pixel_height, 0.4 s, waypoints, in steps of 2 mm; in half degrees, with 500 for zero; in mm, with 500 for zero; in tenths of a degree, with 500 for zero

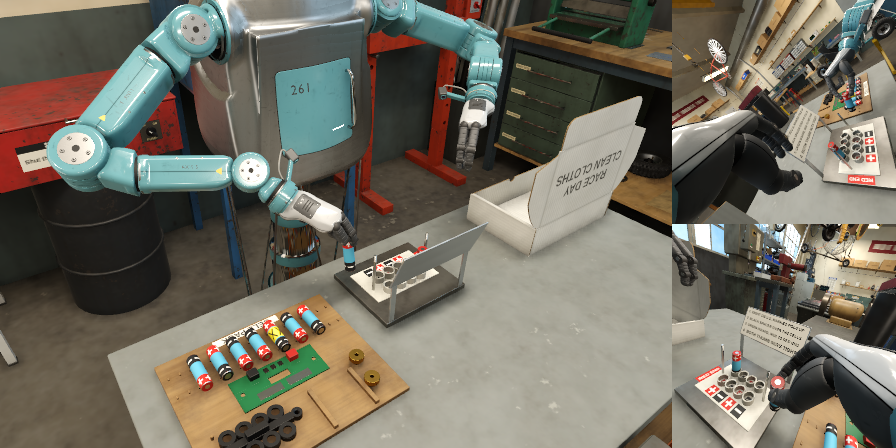R 21 561 786, 48 84 26, 69 -17 -70, 6, tips 15 32 124, 17 62 126, 7 44 63. L 269 473 939, -10 92 -37, 23 39 89, 30, tips 15 -24 124, 24 -69 125, 6 -69 125. Base. Camera 1557, 0 55 83, 100 0 0

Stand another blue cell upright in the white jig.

R395222497525546502494t503519493i502480493m500500500 L463162542499499500499t500500499i500500500m500501500 B500499500
